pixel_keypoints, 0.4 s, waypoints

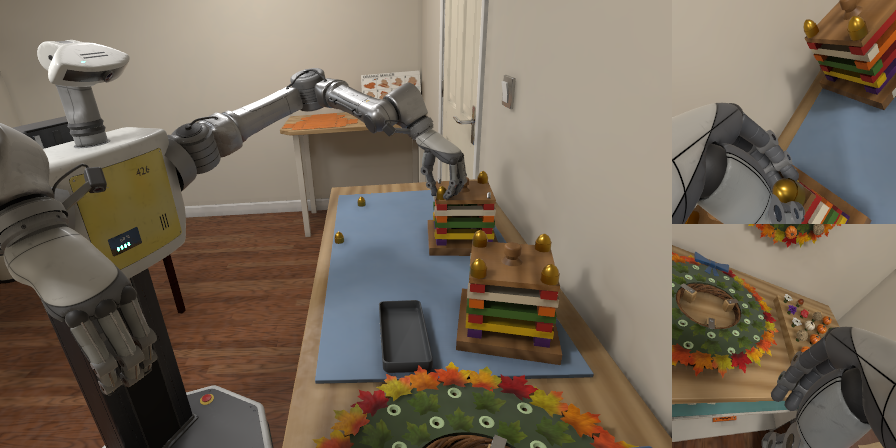R -223 141 452, 8 91 41, 79 20 -59, 30, tips 15 28 134, 25 73 135, 7 74 135, -11 74 132. L 257 -79 1048, 8 90 43, -81 -20 56, 18, tips 16 -33 134, 25 -67 135, 7 -68 135, -12 -64 131. Base. Camera 558, -8 -91 -42

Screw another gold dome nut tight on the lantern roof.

R251549499276684503301714497t500500500i500500500 L605377500602448499606452499t501485495i499508498m500505499r500500500 B500500500
